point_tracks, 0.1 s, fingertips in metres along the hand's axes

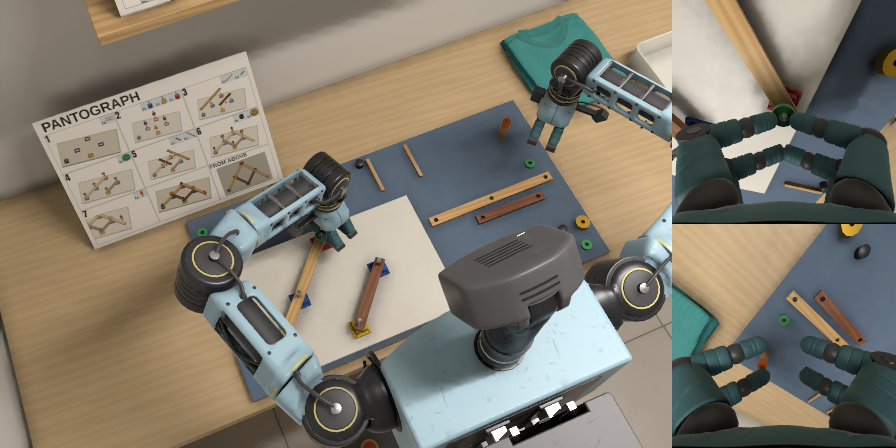R 423 -183 1514, 1 44 90, -42 82 -39, 28, tips 19 -22 109, 19 22 109, -19 23 109, -19 -22 109. L -18 13 1513, 0 44 90, -68 -66 32, 10, tips 19 12 109, 19 -14 109, -19 -6 108, -19 5 108. Base. Camera 2242, -1 -44 -90
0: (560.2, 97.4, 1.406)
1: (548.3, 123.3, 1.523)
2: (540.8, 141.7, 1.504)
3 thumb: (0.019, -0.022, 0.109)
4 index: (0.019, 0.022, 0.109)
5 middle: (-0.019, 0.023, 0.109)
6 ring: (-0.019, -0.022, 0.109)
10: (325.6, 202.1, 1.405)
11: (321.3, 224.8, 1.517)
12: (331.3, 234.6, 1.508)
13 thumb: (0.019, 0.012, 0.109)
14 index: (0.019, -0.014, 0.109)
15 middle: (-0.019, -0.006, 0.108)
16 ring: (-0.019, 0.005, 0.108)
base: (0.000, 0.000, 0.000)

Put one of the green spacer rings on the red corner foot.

0: (560.2, 97.3, 1.406)
1: (548.3, 123.2, 1.523)
2: (540.8, 141.7, 1.504)
4 index: (0.019, 0.022, 0.108)
10: (325.7, 205.3, 1.416)
11: (323.1, 229.1, 1.527)
12: (329.7, 235.6, 1.521)
13 thumb: (0.019, 0.007, 0.105)
14 index: (0.019, -0.004, 0.102)
15 middle: (-0.019, 0.001, 0.103)
16 ring: (-0.019, 0.000, 0.103)
